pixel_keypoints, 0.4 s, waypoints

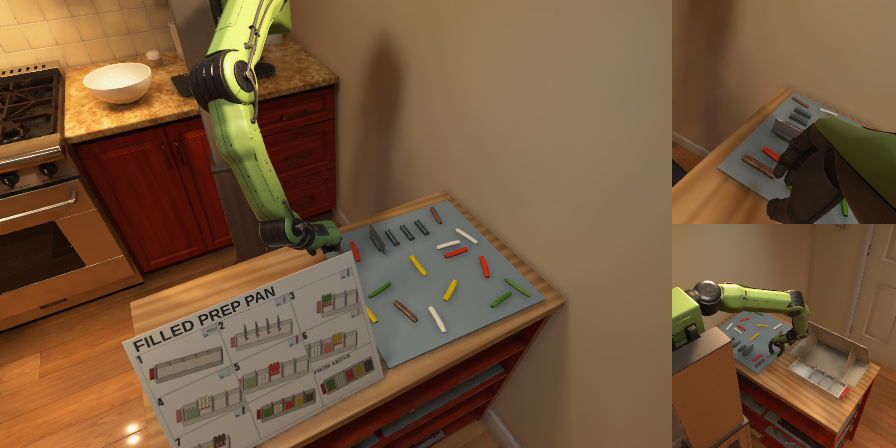R -39 61 980, -7 53 85, 86 -39 32, 23, tips 15 28 125, 24 65 126, 6 66 126, -10 40 66. Base. Camera 830, -1 -72 -69

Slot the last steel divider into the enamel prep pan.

R487496501476540500494529502t500500500i500500500m500500500r500500500 B526500508
